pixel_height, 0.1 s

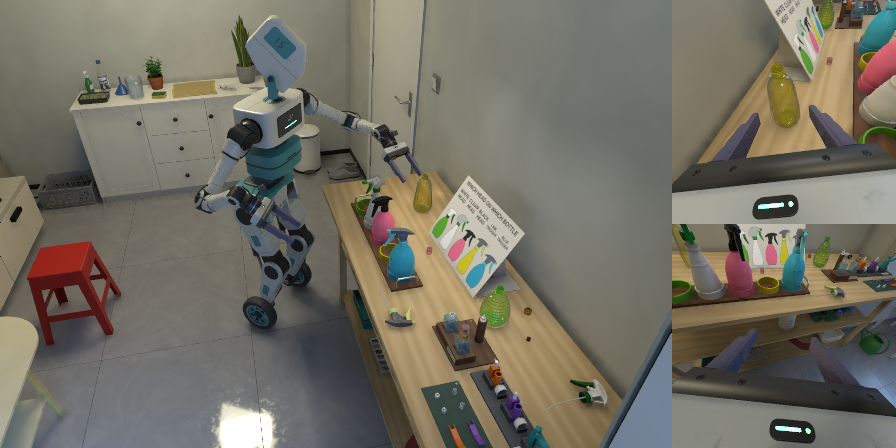R -180 1091 1521, 81 56 -16, -19 0 -98, 99. L 329 1101 1960, 49 56 -67, -80 0 -60, 92. Base. Camera 1239, -1 57 82, 100 2 0

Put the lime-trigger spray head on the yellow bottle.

R293231148500500500500 L410175138500500500515 B500500500
